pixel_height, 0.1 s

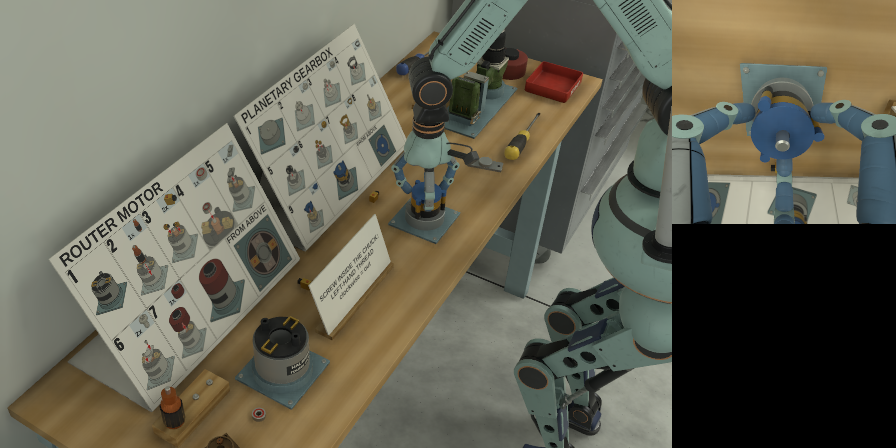R 179 1017 1258, 4 100 -3, -86 2 -50, 61, tips 0 -40 143, 34 18 142, -32 19 142. Base. Camera 1086, 0 66 75, 100 0 0

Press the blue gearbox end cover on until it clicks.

R425192073500500500505t500499501i502502502m496502503 B500500500
